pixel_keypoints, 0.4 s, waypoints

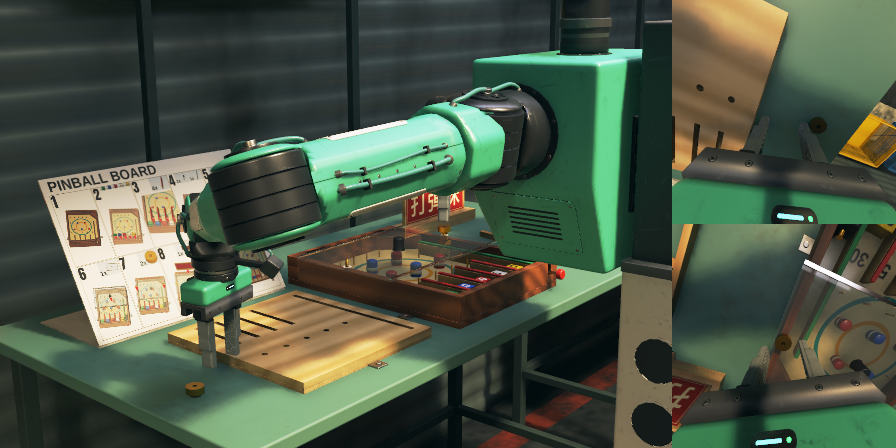R 228 -23 1927, 2 97 23, -19 23 -95, 44. L -170 190 1351, 2 96 26, -52 24 -82, 44. Base. Camera 519, -2 -97 -23

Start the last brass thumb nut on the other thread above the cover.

R607398500 L353593469345724466372700469 B500500500
